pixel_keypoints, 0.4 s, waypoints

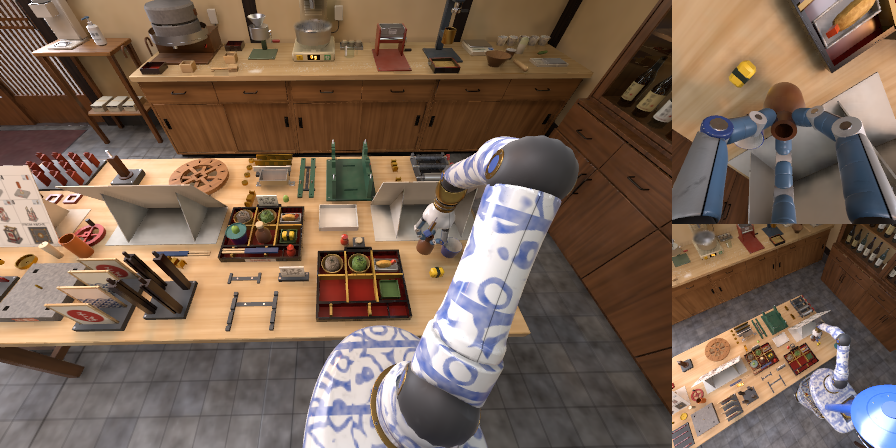R 304 43 854, 1 63 77, -41 -71 58, 20, tips 0 -18 146, 15 9 146, -16 8 146. Base. Camera 825, 0 -63 -77

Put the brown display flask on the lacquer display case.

R582486415576528429570521418t500512494i485490491m516491491
